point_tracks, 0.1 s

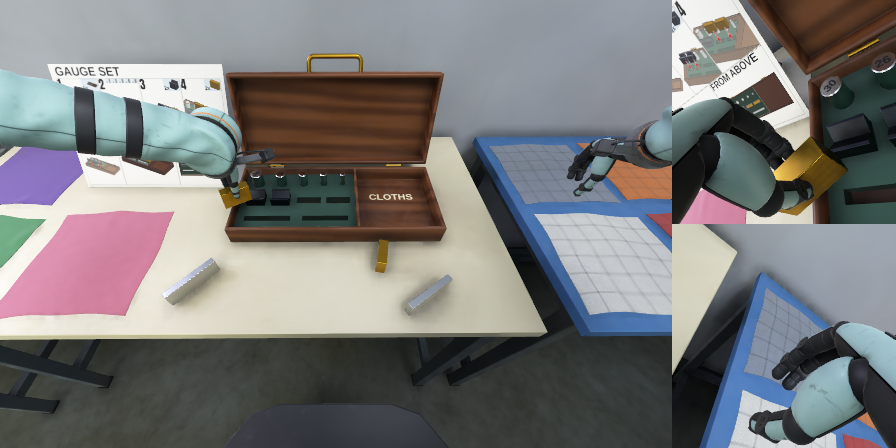R 451 -78 495, 0 63 78, 34 -73 59, 32, tips 13 17 105, 18 62 105, 4 62 105. L -219 -75 570, 0 63 77, 52 66 -54, 14, tips 12 -24 104, 17 -51 105, 3 -51 105. Base. Head 0 43. Camera 516, 0 -63 -78
0: (632.6, 121.6, 0.402)
1: (579.6, 190.3, 0.480)
2: (574.1, 172.5, 0.511)
3: (0.013, 0.017, 0.105)
4: (0.018, 0.062, 0.105)
5: (0.004, 0.062, 0.105)
10: (213.2, 139.3, 0.478)
11: (235.5, 193.1, 0.561)
12: (230.6, 183.6, 0.580)
13: (0.012, -0.024, 0.104)
14: (0.017, -0.051, 0.105)
15: (0.003, -0.051, 0.105)
base: (0.000, 0.000, 0.000)
head: (-0.001, 0.751)

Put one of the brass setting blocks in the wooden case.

0: (633.3, 121.5, 0.401)
1: (580.0, 190.4, 0.479)
2: (574.4, 172.4, 0.510)
4: (0.018, 0.061, 0.105)
10: (236.7, 134.6, 0.486)
11: (253.9, 186.3, 0.574)
12: (252.0, 180.5, 0.586)
13: (0.016, -0.048, 0.095)
14: (0.017, -0.034, 0.099)
15: (0.004, -0.044, 0.102)
